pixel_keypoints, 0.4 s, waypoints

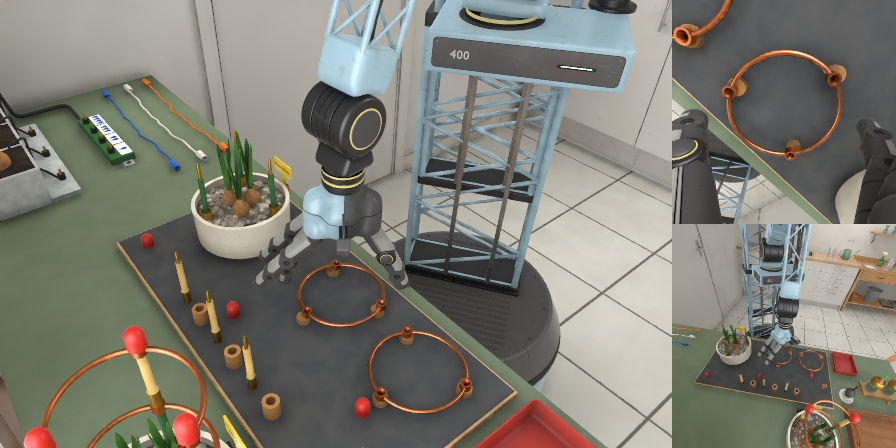R 10 81 892, 0 78 62, -100 -3 4, 152, tips 0 -93 176, 30 124 157, 0 91 178, -30 124 157. Camera 684, -1 -78 -62

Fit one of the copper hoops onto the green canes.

R505502515550592515458586514t500520506i500496504m500469507r500495504
